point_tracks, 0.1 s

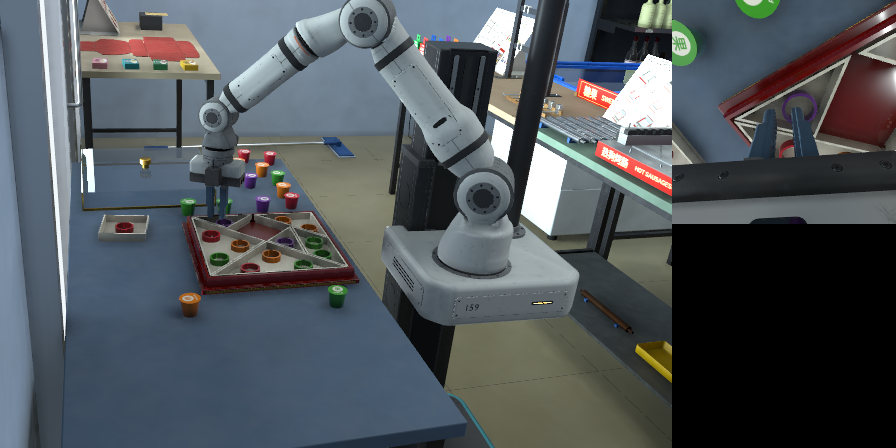R -264 -27 1605, -9 91 40, 99 13 -8, 15. Base. Camera 1478, 9 -91 -40
0: (216.9, 159.6, 1.557)
1: (208.0, 209.9, 1.607)
2: (223.5, 212.0, 1.604)
base: (0.000, 0.000, 0.000)

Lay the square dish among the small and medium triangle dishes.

0: (203.5, 149.9, 1.544)
1: (194.9, 201.1, 1.593)
2: (210.7, 202.9, 1.591)
